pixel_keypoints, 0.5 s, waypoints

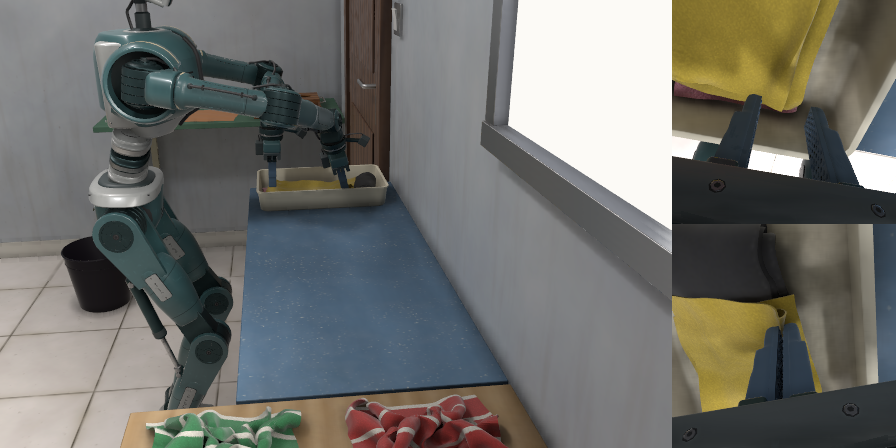R 23 -112 1856, 21 78 59, 16 57 -80, 2. L -179 -123 1841, -1 93 36, 10 36 -93, 36. Base. Camera 1428, -2 -93 -37

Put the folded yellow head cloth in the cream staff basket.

R498387500506438498508442502 L441390511444455513443447509
